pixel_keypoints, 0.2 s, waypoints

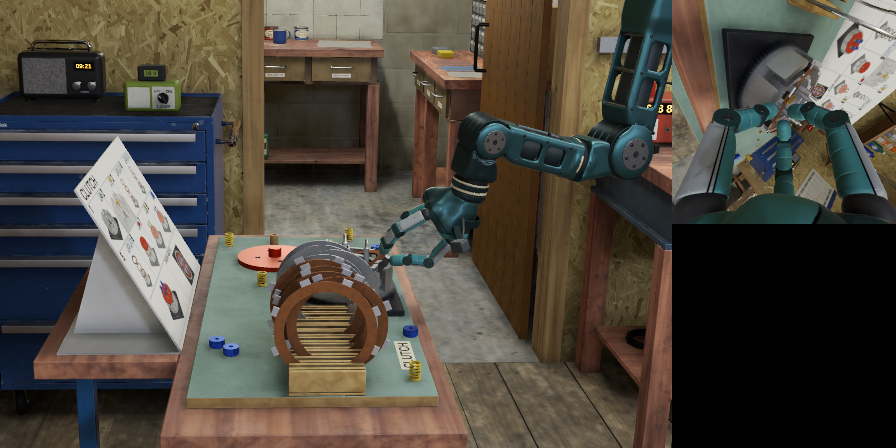R 91 41 1627, -78 52 34, -57 -82 -5, 14, tips 0 -18 152, 12 7 151, -12 7 152. Base. Camera 597, 2 -96 -27

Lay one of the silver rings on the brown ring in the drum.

R607479499562560502543527503t500496500i507505501m494503500
